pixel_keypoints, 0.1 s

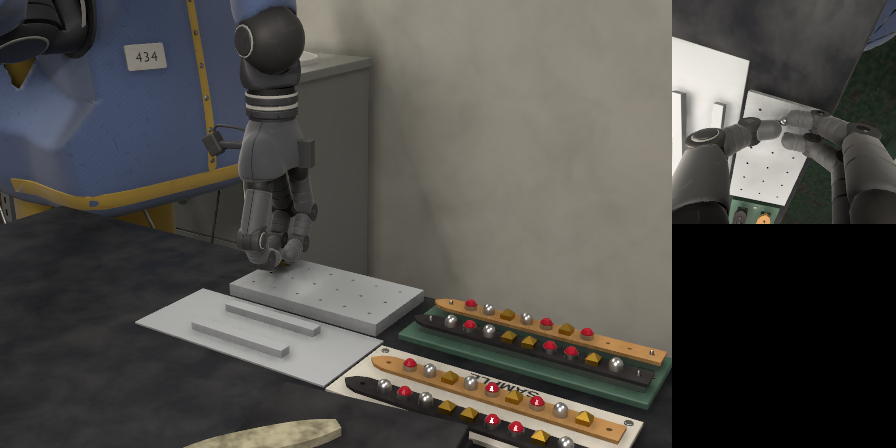R -72 45 999, 0 95 32, 35 -30 89, 2, tips 0 -14 159, 15 12 161, -15 8 159. Base. Camera 396, 0 -95 -32

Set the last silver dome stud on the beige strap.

R443395491442543493448536489t500502499i500497498m500500500 B500500500
